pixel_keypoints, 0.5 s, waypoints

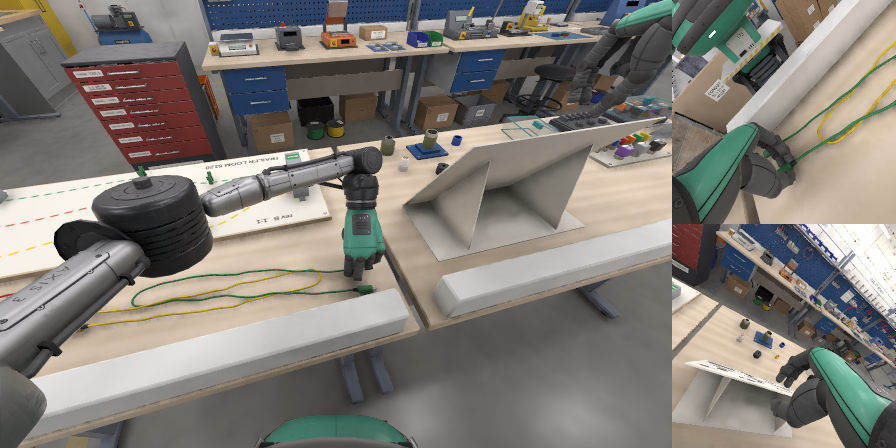R 367 -179 360, -1 61 79, 0 -79 61, 24, tips 15 27 125, 23 66 126, 6 67 126, -10 40 66, -22 39 59. L 35 94 539, 1 69 72, -1 -72 69, 8, tips 15 -35 124, 24 -57 125, 7 -59 125, -10 -40 60, -21 -39 54. Base. Head 0 42. Camera 471, 0 -69 -73

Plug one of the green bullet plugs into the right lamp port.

R844146499764326494743302502t501500500i500500500m500499500r500501500l501500500 L496470435495531439498542449t501483494i499507497m499509496r500499497l500499498 B500501500
